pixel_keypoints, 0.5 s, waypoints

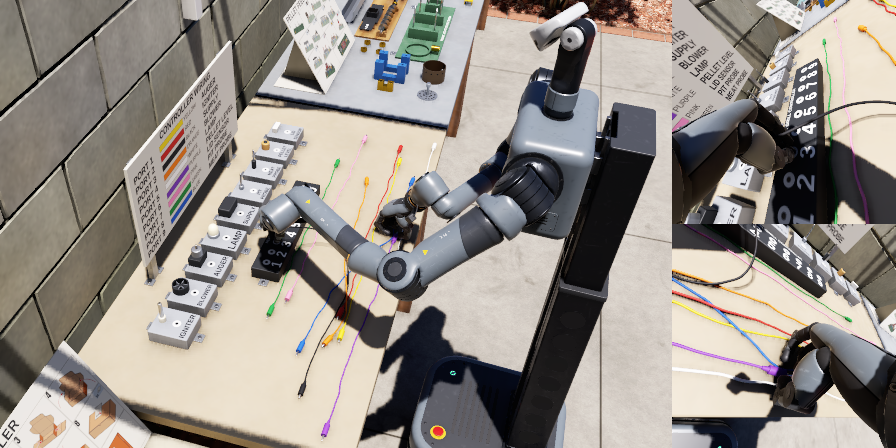R 163 32 2010, 9 77 63, -80 -33 51, 10, tips 17 28 107, 26 65 109, 6 43 75, -13 40 66. L -156 31 1916, -7 68 73, 25 72 -64, 1, tips 17 -37 123, 24 -57 125, 6 -53 123, -14 -43 56. Base. Camera 1361, 3 -75 -66

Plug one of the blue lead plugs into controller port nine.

R561451494561503497554499495t500500500i500500500m500500500r500500500 L441475504441524505440518502t503482493i499512496m500508496r500500500 B500500500
